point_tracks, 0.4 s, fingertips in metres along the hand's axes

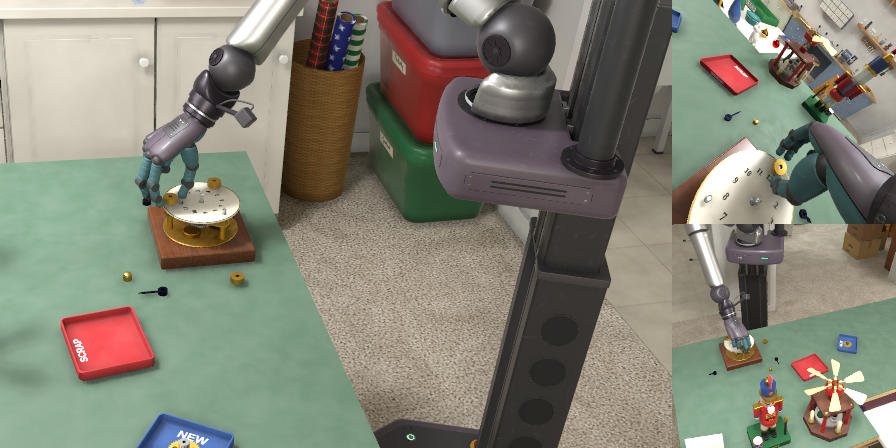R -278 -49 1661, -11 84 53, -83 22 -52, 30, tips 14 24 124, 24 69 126, 6 69 125, -10 40 65, -21 39 59. Base. Camera 977, 11 -84 -54
0: (170.5, 129.7, 1.597)
1: (182.4, 190.5, 1.674)
2: (155.3, 196.6, 1.648)
3 thumb: (0.014, 0.024, 0.124)
4 index: (0.024, 0.069, 0.126)
5 middle: (0.006, 0.069, 0.125)
6 ring: (-0.010, 0.040, 0.065)
7 little: (-0.021, 0.039, 0.059)
base: (0.000, 0.000, 0.000)

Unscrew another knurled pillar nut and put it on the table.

0: (170.5, 129.9, 1.597)
1: (181.9, 197.9, 1.654)
2: (156.3, 189.4, 1.668)
5 middle: (0.006, 0.070, 0.125)
6 ring: (-0.010, 0.040, 0.066)
